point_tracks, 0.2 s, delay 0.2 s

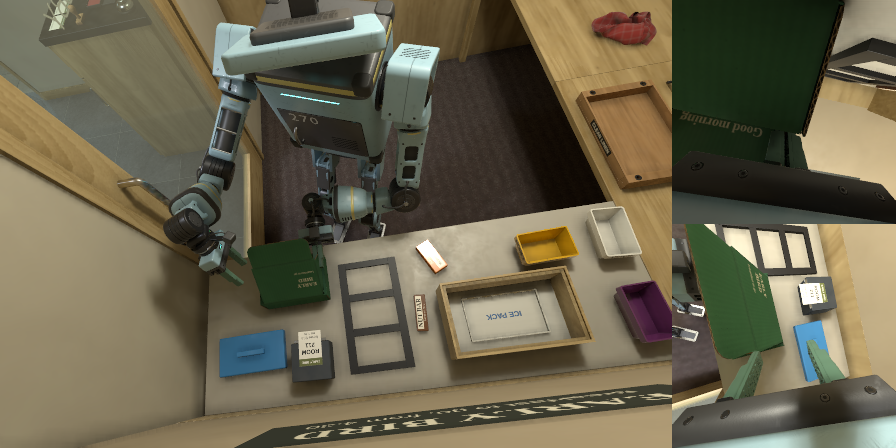R -270 134 983, 49 62 62, 5 69 -73, 62. L -54 130 1126, 11 93 -34, 98 -15 -9, 2. Base. Camera 1182, -13 -39 -91
0: (208.7, 246.0, 0.909)
1: (241.2, 259.4, 1.012)
2: (236.8, 282.4, 0.953)
10: (314.7, 228.4, 1.167)
11: (321.6, 262.8, 1.125)
12: (314.8, 263.8, 1.127)
base: (0.000, 0.000, 0.000)

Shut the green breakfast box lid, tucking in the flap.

0: (232.0, 239.9, 0.920)
1: (261.9, 252.8, 1.025)
2: (258.7, 275.6, 0.967)
10: (314.9, 228.5, 1.167)
11: (321.6, 263.1, 1.126)
12: (315.4, 264.0, 1.128)
